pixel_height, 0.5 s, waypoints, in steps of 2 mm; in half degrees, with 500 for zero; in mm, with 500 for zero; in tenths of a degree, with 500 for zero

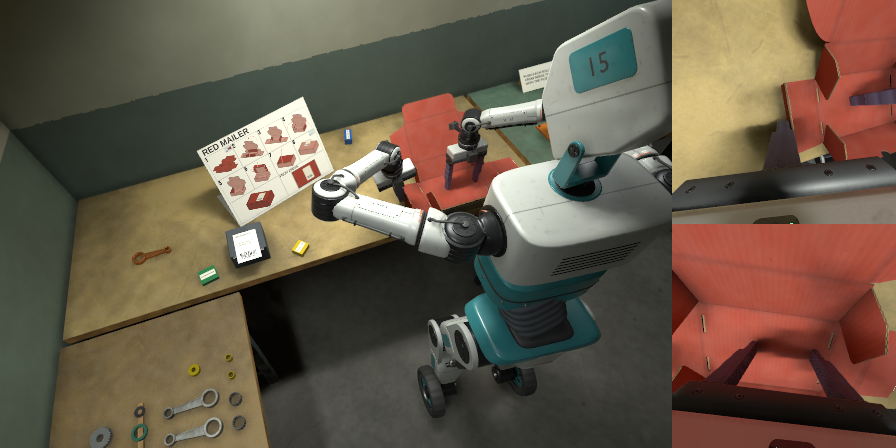R 381 1079 971, 3 99 -10, 96 0 29, 98. L 150 1043 884, 22 96 16, 93 -26 26, 0. Base. Camera 1895, -6 80 60, 100 7 0

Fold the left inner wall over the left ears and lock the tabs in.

R460184401498500499502 L412186444519498520500 B500500500
